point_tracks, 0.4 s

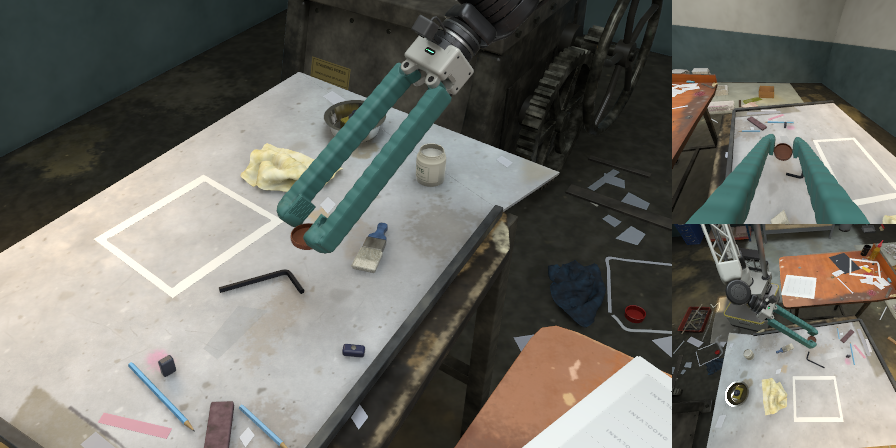R -38 -4 1008, -63 77 5, -57 -51 64, 46. Camera 793, -3 -77 -64
0: (362.4, 154.4, 1.002)
1: (321.5, 232.6, 0.987)
2: (295.8, 208.9, 1.029)

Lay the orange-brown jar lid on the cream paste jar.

0: (405.8, 117.4, 1.044)
1: (357.2, 186.7, 1.041)
2: (340.1, 165.4, 1.085)
